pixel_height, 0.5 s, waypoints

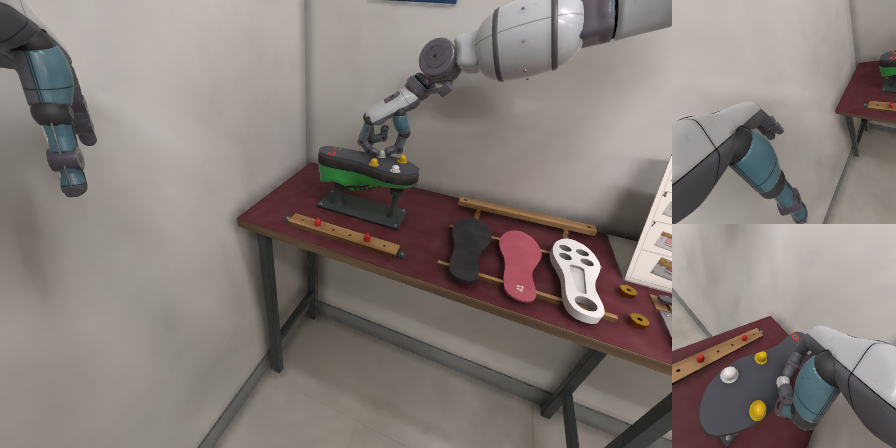R 131 340 802, 2 100 -1, -100 2 8, 3, tips 23 40 133, 27 72 135, 9 54 79. L -293 161 352, 0 100 0, 51 0 -86, 119, tips 21 13 152, 30 -130 154, 6 -130 154. Base. Camera 497, 2 58 82, 100 -4 0

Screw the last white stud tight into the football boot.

R381154157501556501497t502505497i501495497m500502500 L074153336500500500500 B500500500
